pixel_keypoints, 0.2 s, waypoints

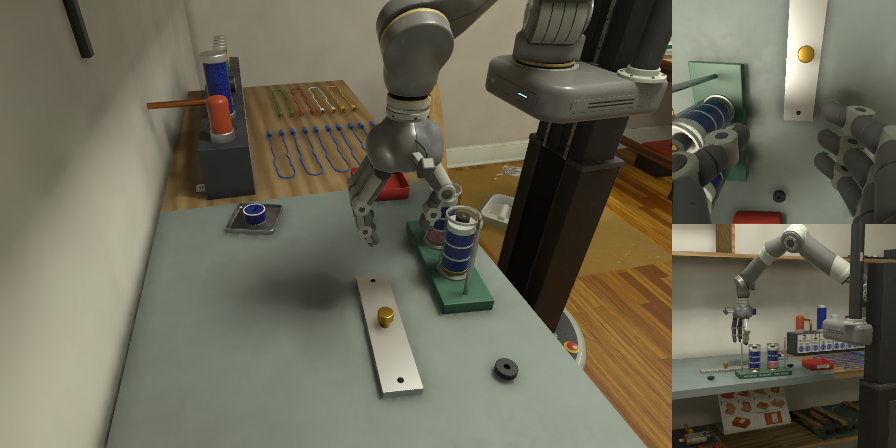R 101 -6 694, 1 83 55, -99 7 -9, 70, tips 0 -48 176, 30 46 178, 0 46 178, -30 46 178. Base. Camera 548, -1 -83 -56

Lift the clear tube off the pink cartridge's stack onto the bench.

R582349548602447545548453545i500500500m500500500r500500500 B500500500
